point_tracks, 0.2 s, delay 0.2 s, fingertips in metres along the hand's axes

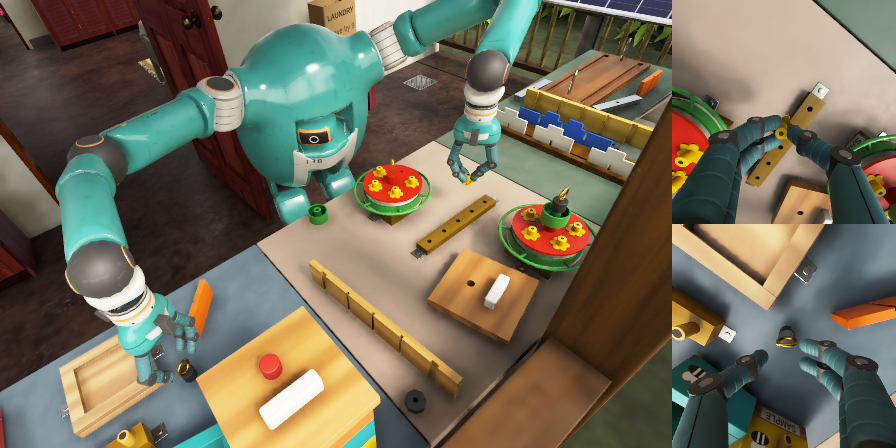R -264 225 643, 11 72 68, 24 -69 69, 34, tips 0 -26 146, 12 25 146, -12 25 146. L 297 -112 866, 11 70 71, 92 20 -34, 4, tips 0 11 145, 12 -10 146, -12 -10 146. Base. Camera 654, -10 -70 -70
0: (142.3, 318.7, 0.561)
1: (166.5, 374.4, 0.624)
2: (183.5, 344.0, 0.661)
3 thumb: (0.000, -0.026, 0.146)
4 index: (0.012, 0.025, 0.146)
5 middle: (-0.012, 0.025, 0.146)
10: (476.6, 125.8, 0.781)
11: (473.9, 173.8, 0.862)
12: (463.0, 172.1, 0.870)
13 thumb: (0.000, 0.011, 0.145)
14 index: (0.012, -0.010, 0.146)
15 middle: (-0.012, -0.010, 0.146)
base: (0.000, 0.000, 0.000)

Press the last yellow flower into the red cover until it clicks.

0: (142.2, 318.7, 0.561)
1: (166.4, 374.4, 0.624)
2: (183.4, 343.9, 0.661)
10: (433.3, 109.4, 0.781)
11: (433.8, 158.7, 0.863)
12: (424.8, 157.4, 0.870)
13 thumb: (0.000, 0.004, 0.142)
14 index: (0.012, -0.004, 0.144)
15 middle: (-0.012, -0.004, 0.144)
